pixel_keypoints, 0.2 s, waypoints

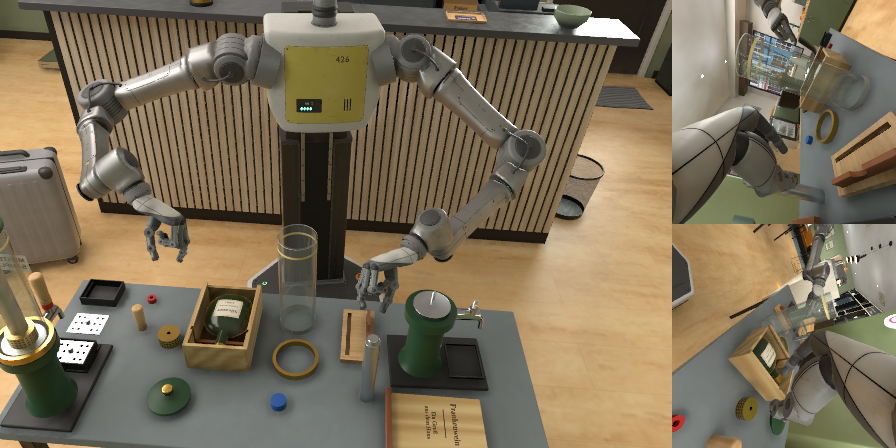R -400 75 1277, -4 99 15, 100 5 -4, 25, tips 14 22 134, 16 79 136, 7 47 80, -11 44 71. L 86 185 1232, -20 98 -6, 91 21 36, 18, tips 15 -26 134, 17 -75 136, 7 -47 80, -11 -43 71. Base. Camera 1046, 4 -79 -62

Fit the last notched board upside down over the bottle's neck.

R327464505319538505334539505t500500500i500500500m500500500r500500500 L543553502543631510525627512t500500500i500500500m500500500r500500500 B500500500
